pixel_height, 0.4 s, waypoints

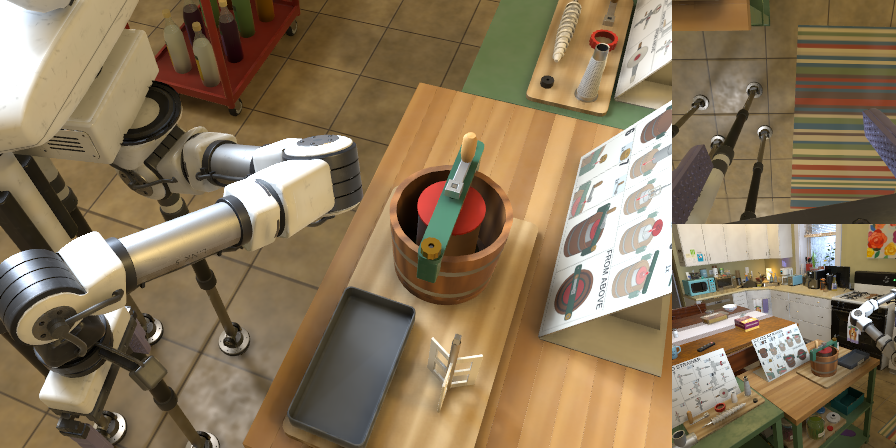R -284 695 276, 0 100 0, -18 0 -98, 110. Camera 987, -4 81 59, 100 5 0

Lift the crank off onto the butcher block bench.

R088355394
